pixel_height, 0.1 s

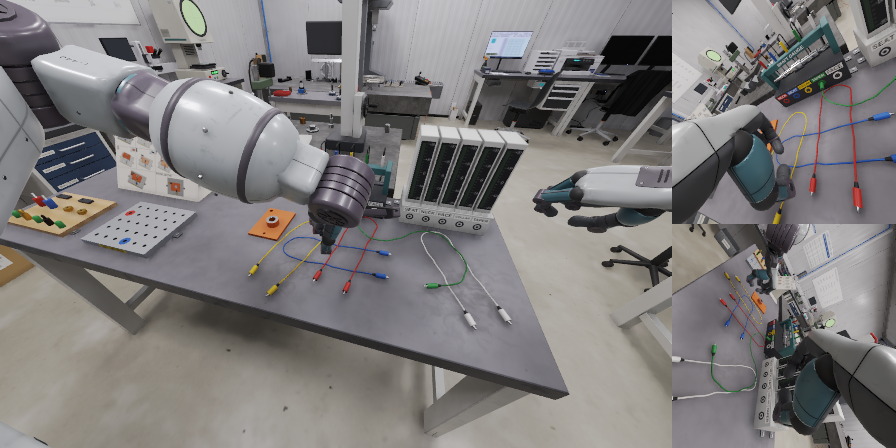R 430 270 337, 12 85 51, -85 -18 50, 9, tips 24 37 133, 26 79 135, 8 54 93. L -36 397 398, -19 98 0, 21 4 -98, 9, tips 24 -37 133, 26 -80 135, 9 -54 93. Base. Camera 532, 0 65 76, 100 0 0

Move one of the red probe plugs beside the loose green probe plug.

R559215263500500500501t500500501i500500501m500500500 L317248119500466500499t500500500i500500500m500499500 B500500500
